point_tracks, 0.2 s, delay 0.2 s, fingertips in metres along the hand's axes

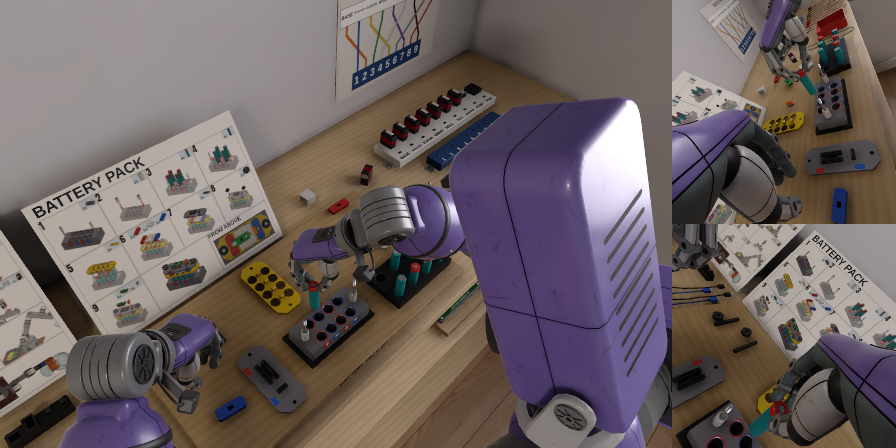R -36 102 886, -2 68 74, -93 -28 23, 11, tips 15 35 124, 24 61 126, 6 61 125, -10 43 56. L -195 214 757, -3 68 73, -30 69 -65, 19, tips 15 -30 124, 24 -63 125, 6 -64 125, -10 -40 66. Base. Camera 889, 3 -68 -73
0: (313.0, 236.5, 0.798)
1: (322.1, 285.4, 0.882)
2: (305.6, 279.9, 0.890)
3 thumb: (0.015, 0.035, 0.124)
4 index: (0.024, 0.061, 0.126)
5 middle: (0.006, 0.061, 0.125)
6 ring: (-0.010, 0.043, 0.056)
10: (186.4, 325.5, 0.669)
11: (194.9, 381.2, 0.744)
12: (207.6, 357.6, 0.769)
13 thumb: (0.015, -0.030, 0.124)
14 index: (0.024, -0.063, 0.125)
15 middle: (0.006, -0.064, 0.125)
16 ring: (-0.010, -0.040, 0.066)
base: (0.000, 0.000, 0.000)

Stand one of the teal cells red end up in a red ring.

0: (307.5, 254.6, 0.817)
1: (313.7, 299.9, 0.903)
2: (303.2, 296.2, 0.907)
3 thumb: (0.016, 0.047, 0.121)
4 index: (0.023, 0.054, 0.124)
5 middle: (0.006, 0.056, 0.123)
10: (186.7, 325.3, 0.668)
11: (195.3, 381.0, 0.744)
12: (208.0, 357.4, 0.769)
